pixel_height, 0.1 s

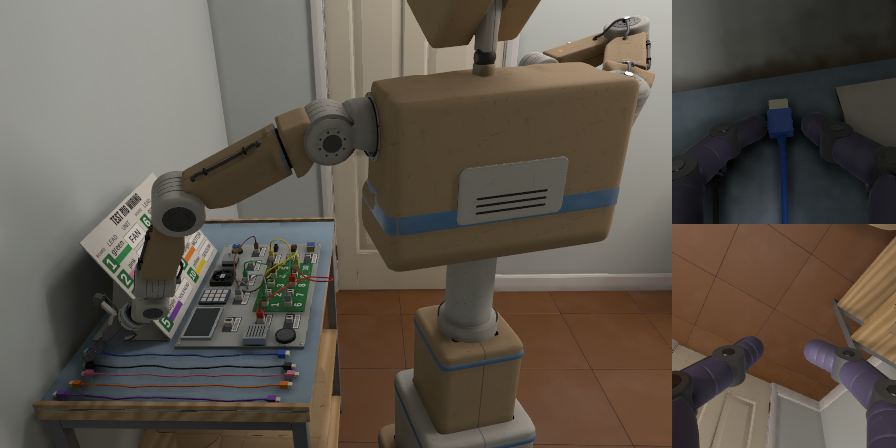R 437 541 1277, -7 98 16, -89 0 -45, 26, tips 0 -21 146, 0 21 147. L -586 758 933, -75 64 15, 19 0 98, 21, tips 0 19 146, 0 -18 146. Base. Camera 772, -2 45 89, 100 5 0

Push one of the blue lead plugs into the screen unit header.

R509183231500500500501t500499500i500501500 L094348014500500500494t500495500i500505500 B500500500
